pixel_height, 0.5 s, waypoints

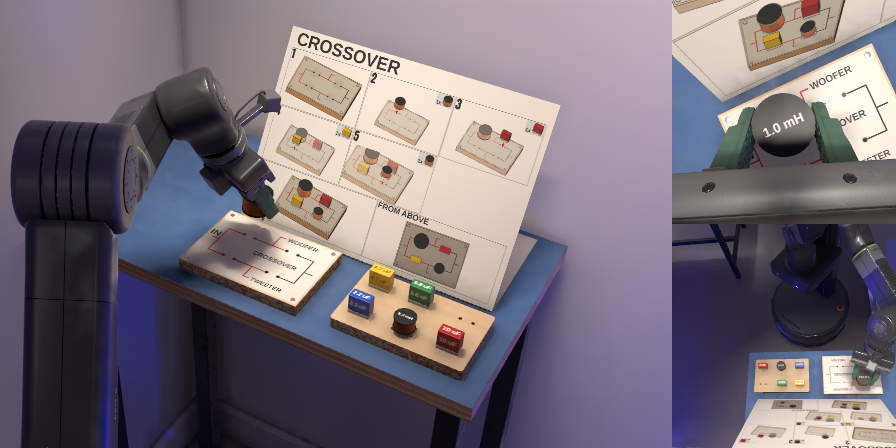R -72 843 1138, 33 89 31, 66 1 -75, 45. Base. Camera 935, 3 61 79, 100 -5 0

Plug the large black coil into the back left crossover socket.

R250213062500500500490 B500500500
